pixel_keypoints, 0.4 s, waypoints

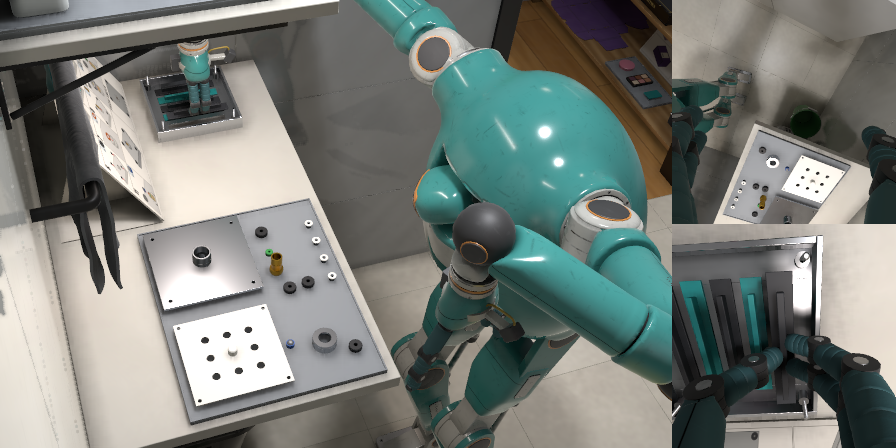R -288 -247 1964, -6 67 74, 33 71 -62, 1, tips 0 -10 145, 12 9 146, -12 9 146. L 158 169 1260, -5 67 74, -76 45 -47, 126, tips 0 75 145, 12 -74 147, -12 -74 147. Base. Camera 1350, 6 -68 -74

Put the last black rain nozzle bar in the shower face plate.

R358265508361329506362336508t500509496i500493496m500492497 L631605500 B500500500
